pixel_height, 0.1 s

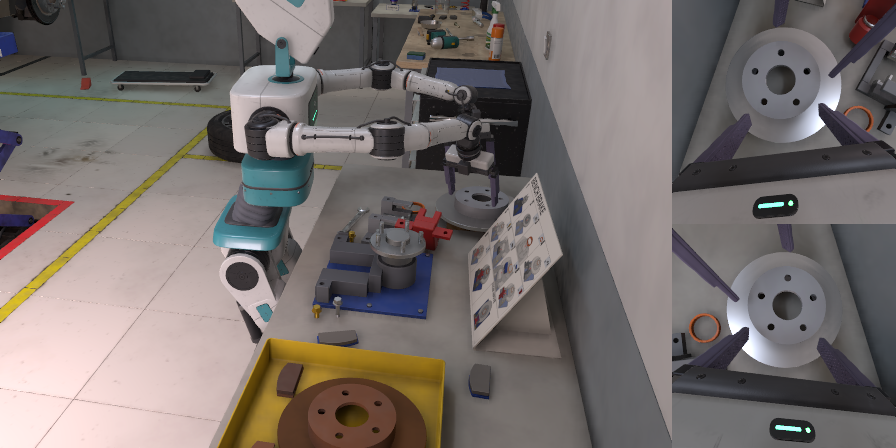R 412 802 1699, 22 93 30, 81 0 -59, 128. L 435 803 1835, 10 93 -36, -96 0 -27, 126. Base. Camera 909, 0 47 88, 100 0 0

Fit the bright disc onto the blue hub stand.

R472195106 L471177105500500500500 B500500500
